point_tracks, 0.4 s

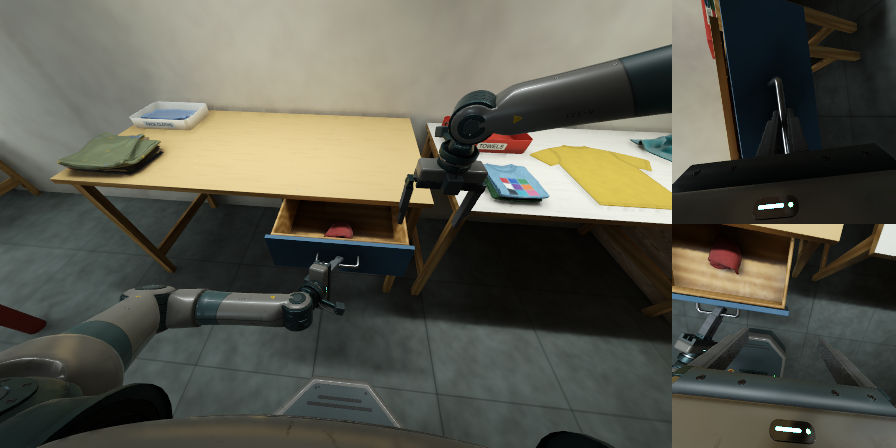R 237 -10 578, 0 66 75, 100 7 -7, 128. L 10 131 763, 39 -30 87, -4 94 35, 12. Base. Head 5 48. Camera 1353, 0 -67 -74
0: (443.8, 181.7, 0.488)
1: (397.9, 217.0, 0.582)
2: (456.6, 221.0, 0.573)
10: (322.3, 279.9, 0.659)
11: (337.7, 265.6, 0.769)
12: (338.1, 257.4, 0.758)
base: (0.000, 0.000, 0.000)
head: (0.089, 0.838)

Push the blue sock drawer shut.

0: (443.7, 181.6, 0.488)
1: (397.9, 217.0, 0.583)
2: (456.5, 221.0, 0.573)
10: (323.7, 269.9, 0.682)
11: (338.4, 255.7, 0.789)
12: (338.6, 250.6, 0.782)
